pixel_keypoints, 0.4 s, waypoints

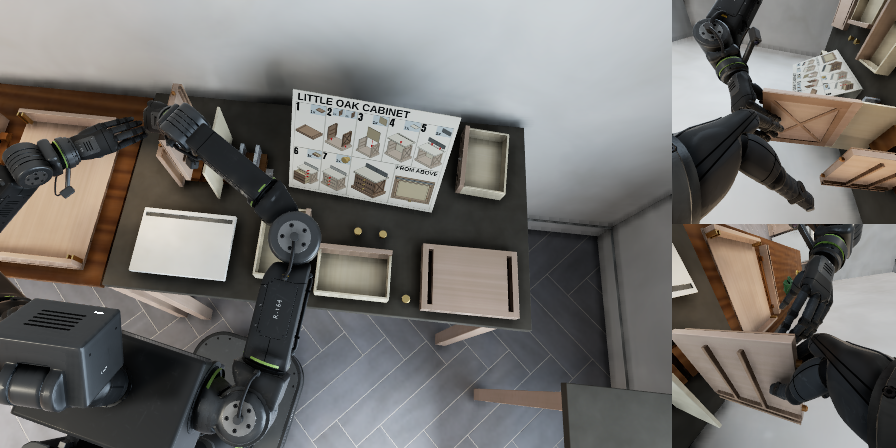R -369 -232 1008, 5 -33 94, -100 -7 2, 7, tips 13 28 105, 20 47 106, 5 47 105, -8 34 48, -18 34 44. L -479 -193 1020, 20 -40 89, -93 20 30, 81, tips 13 10 103, 18 -89 104, 3 -90 105, -11 -90 102, -24 -88 86. Base. Camera 2087, 1 -33 -94

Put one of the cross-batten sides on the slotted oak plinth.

R355359470375354477366354476t502521492i497486494m500491495r500500499l500501499 L254392500273380500308363500 B500500500
